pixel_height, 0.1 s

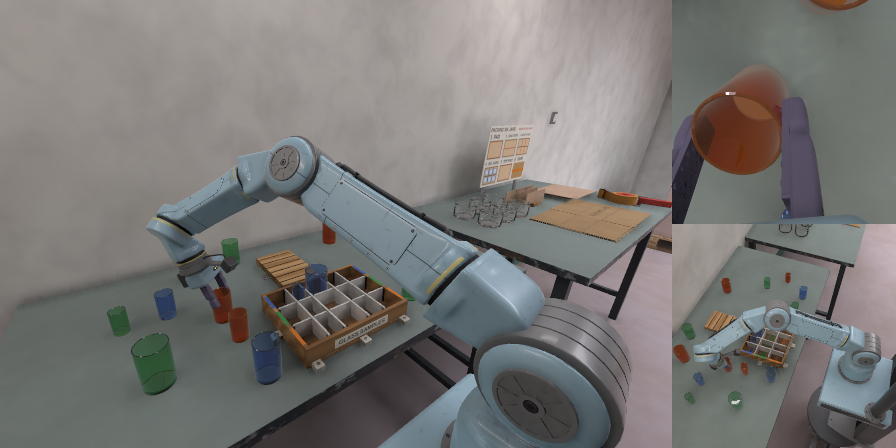R -272 413 581, 34 94 -4, -9 -1 -100, 45. Base. Camera 476, 0 35 94, 100 -1 0

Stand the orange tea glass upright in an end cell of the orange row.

R215300065500500500491
